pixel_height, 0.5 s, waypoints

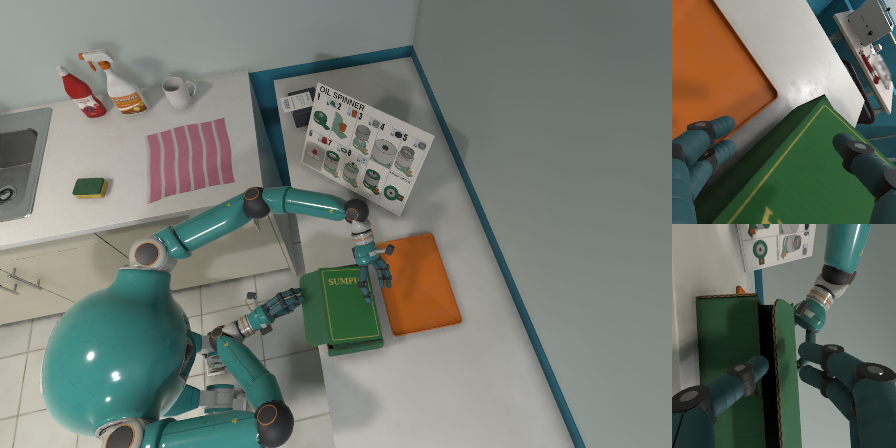R -152 1063 321, 88 -7 46, -7 -100 -2, 26, tips 0 -22 145, 12 20 146, -12 21 146. L 69 1062 339, 24 61 -75, -50 -59 -63, 86, tips 0 52 146, 12 -50 147, -12 -51 147. Base. Camera 1164, -4 89 46, 100 4 0

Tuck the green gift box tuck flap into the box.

R301296104501500497496t500504500i500496500m500496500 L376290104500500500501t500500500i500500500m500500500 B500500500
